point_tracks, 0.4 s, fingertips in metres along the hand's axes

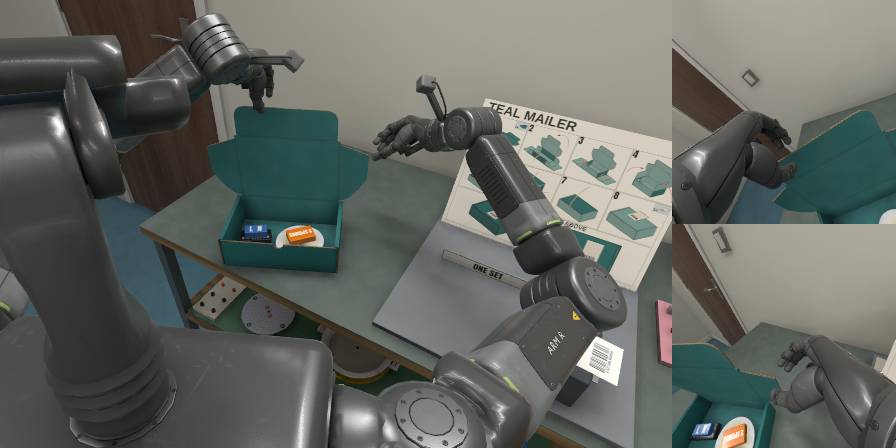R 91 -156 838, -75 39 53, 21 -63 75, 34, tips 14 22 125, 24 72 125, 6 71 125, -10 40 66, -21 39 60. L -141 -241 774, 0 46 89, -8 88 -46, 29, tips 15 -25 124, 23 -68 125, 6 -69 125, -10 -40 66, -22 -39 60. Base. Camera 1441, 3 -76 -65
0: (428.8, 117.5, 0.774)
1: (377.0, 154.6, 0.818)
2: (380.2, 142.0, 0.858)
3 thumb: (0.014, 0.022, 0.125)
4 index: (0.024, 0.072, 0.125)
5 middle: (0.006, 0.071, 0.125)
6 ring: (-0.010, 0.040, 0.066)
7 little: (-0.021, 0.039, 0.060)
10: (250.3, 45.0, 0.667)
11: (259.7, 107.8, 0.762)
12: (263.7, 89.2, 0.785)
13 thumb: (0.015, -0.025, 0.124)
14 index: (0.023, -0.068, 0.125)
15 middle: (0.006, -0.069, 0.125)
16 ring: (-0.010, -0.040, 0.066)
17 little: (-0.022, -0.039, 0.060)
base: (0.000, 0.000, 0.000)

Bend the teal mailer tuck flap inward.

0: (429.0, 117.4, 0.774)
1: (377.5, 152.9, 0.822)
2: (380.0, 143.3, 0.853)
3 thumb: (0.016, 0.035, 0.122)
4 index: (0.023, 0.066, 0.124)
5 middle: (0.006, 0.065, 0.123)
6 ring: (-0.010, 0.040, 0.064)
7 little: (-0.021, 0.039, 0.058)
10: (252.7, 56.1, 0.687)
11: (261.8, 114.2, 0.784)
12: (265.1, 99.2, 0.802)
13 thumb: (0.015, -0.029, 0.124)
14 index: (0.023, -0.063, 0.125)
15 middle: (0.006, -0.064, 0.125)
16 ring: (-0.010, -0.040, 0.067)
17 little: (-0.021, -0.039, 0.060)
